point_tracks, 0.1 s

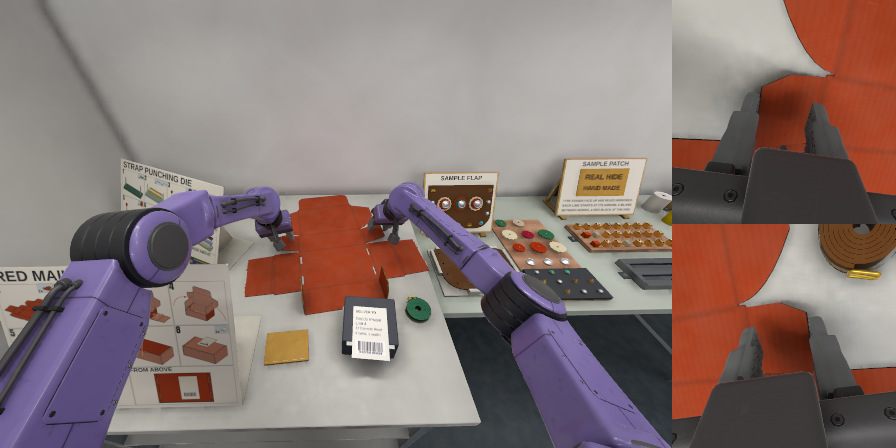R 139 7 851, -21 35 91, 97 0 23, 42. L -168 43 815, 8 45 89, 98 -22 2, 41. Base. Head -2 42. Camera 621, 0 -74 -67
0: (391.7, 210.9, 0.742)
1: (368.0, 225.2, 0.844)
2: (385.4, 225.2, 0.858)
10: (270.7, 219.1, 0.708)
11: (291.6, 234.6, 0.815)
12: (272.8, 238.8, 0.814)
base: (0.000, 0.000, 0.000)
head: (-0.035, 0.738)

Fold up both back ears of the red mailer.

0: (392.1, 207.0, 0.732)
1: (364.8, 220.7, 0.829)
2: (381.5, 222.5, 0.848)
10: (269.1, 215.0, 0.698)
11: (294.2, 229.4, 0.802)
12: (276.4, 235.2, 0.806)
